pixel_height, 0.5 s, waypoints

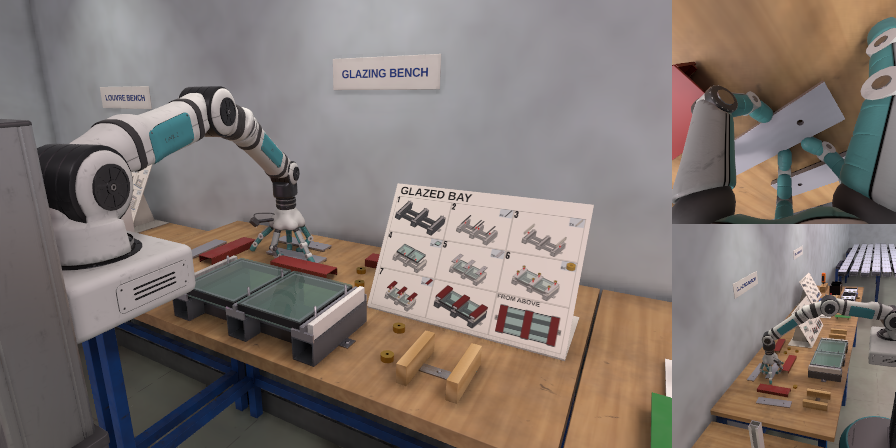R -154 511 1344, 0 100 0, 53 0 85, 46, tips 0 -34 134, 111 -36 130, 17 25 132, -17 25 132, -110 -35 132. Base. Camera 512, -1 30 96, 100 2 0

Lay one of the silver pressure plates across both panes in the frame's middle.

R287232073500514500485t500512494i500500500m496490494r503490495l497499498 B500500500
